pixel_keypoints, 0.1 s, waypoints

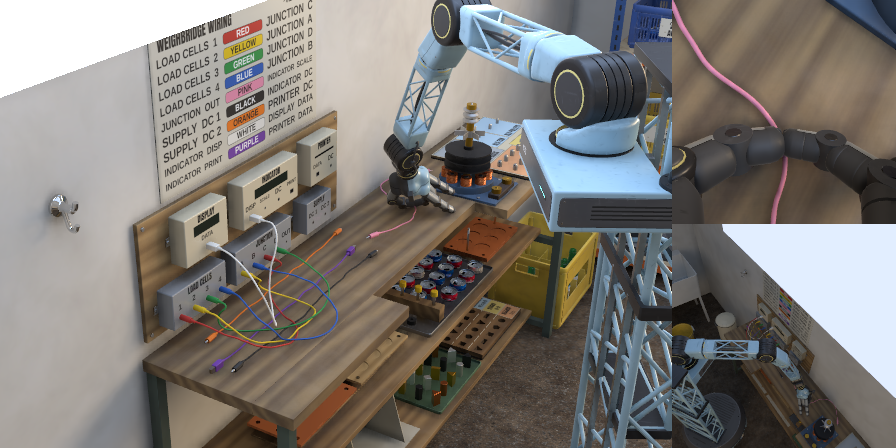R 229 -57 2839, 18 50 85, 98 -12 -14, 0, tips 0 -11 157, 30 107 171, 0 6 161, -30 103 173. Base. Camera 2041, 1 -89 -45

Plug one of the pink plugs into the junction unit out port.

R585440496585473496592472497t500507496i500501499m500486491r500505497 B500500500
